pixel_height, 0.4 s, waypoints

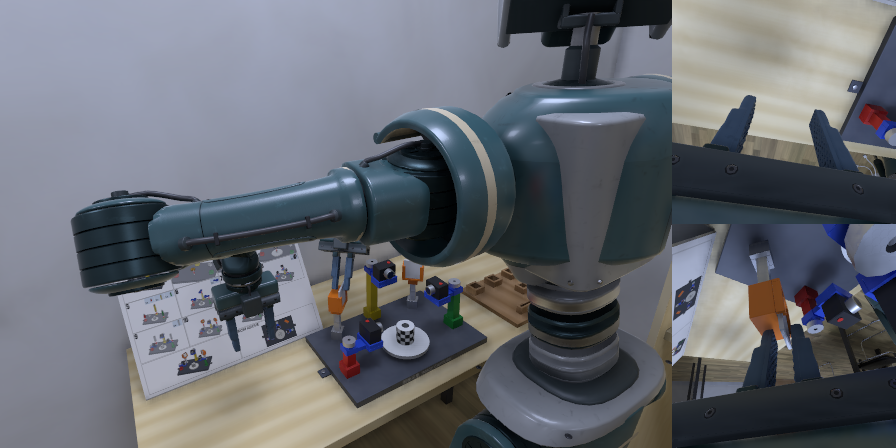R -18 498 792, -15 84 -52, 96 0 -27, 16. L -186 500 623, 0 100 0, 89 0 46, 56. Base. Camera 662, -2 40 92, 100 6 0

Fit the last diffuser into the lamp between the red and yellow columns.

R342269198501500499500 L253336162 B500500500
